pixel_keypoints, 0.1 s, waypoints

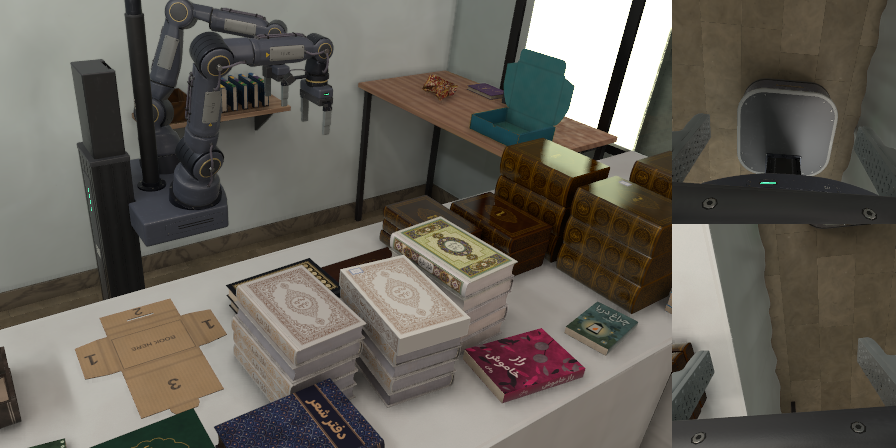R -62 -297 1824, -5 87 49, -54 -44 72, 110. L -208 -439 2140, -5 87 49, 54 44 -72, 110. Base. Camera 1717, 5 -87 -49

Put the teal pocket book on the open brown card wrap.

R480290501490360501467339501 L440259500448319500431302500 B594476501
